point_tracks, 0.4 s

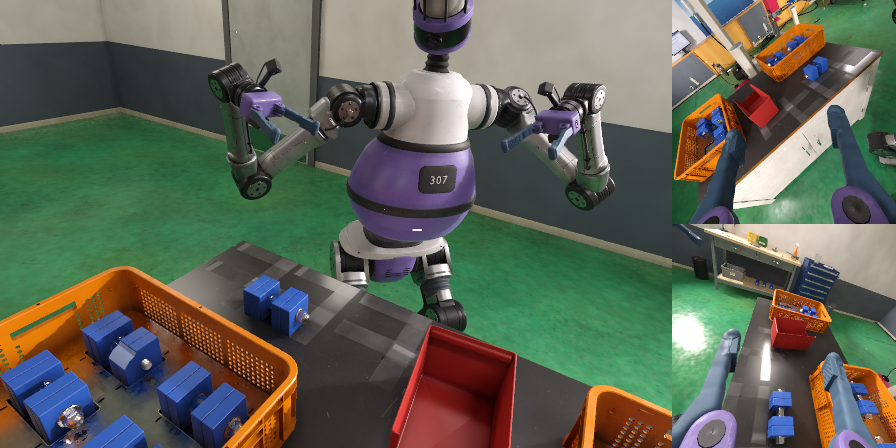R -82 -187 799, 72 59 -37, -61 30 -73, 100. L 424 -166 881, -75 61 -26, -52 -28 81, 100. Camera 622, 6 -88 -48
0: (254.9, 101.0, 0.843)
1: (313.4, 126.1, 0.843)
2: (271.9, 133.6, 0.755)
10: (560.2, 118.1, 0.912)
11: (504.2, 144.3, 0.929)
12: (553.7, 151.3, 0.832)

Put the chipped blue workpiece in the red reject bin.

0: (255.3, 116.0, 0.857)
1: (312.8, 140.7, 0.857)
2: (272.0, 149.8, 0.770)
10: (555.7, 131.6, 0.928)
11: (500.7, 157.2, 0.945)
12: (548.9, 165.5, 0.847)
